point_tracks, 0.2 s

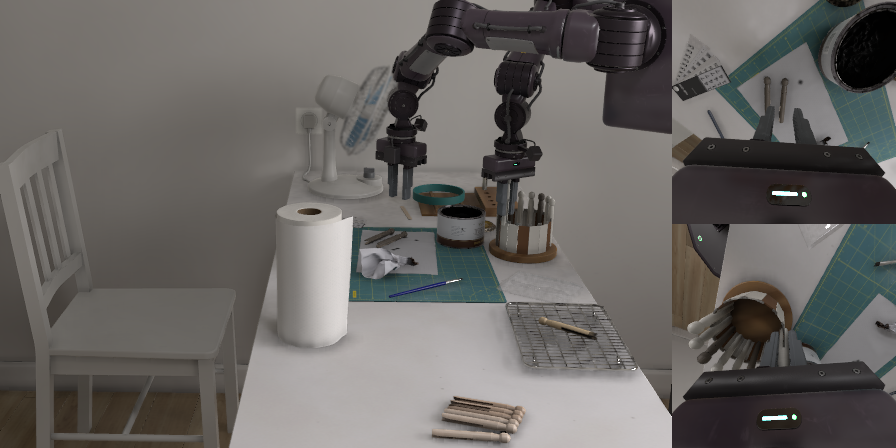R 371 -33 1997, -2 95 31, -87 14 -47, 12. L 146 -72 2092, -1 95 31, 77 20 -61, 26. Base. Camera 687, 0 -95 -31
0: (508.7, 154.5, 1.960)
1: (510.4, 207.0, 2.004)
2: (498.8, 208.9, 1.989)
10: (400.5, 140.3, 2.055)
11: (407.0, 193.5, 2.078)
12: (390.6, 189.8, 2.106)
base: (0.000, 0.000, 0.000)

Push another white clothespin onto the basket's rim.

0: (508.2, 163.6, 1.968)
1: (508.3, 216.1, 2.009)
2: (501.1, 217.4, 1.999)
10: (399.8, 140.6, 2.057)
11: (406.4, 193.8, 2.079)
12: (390.0, 190.1, 2.107)
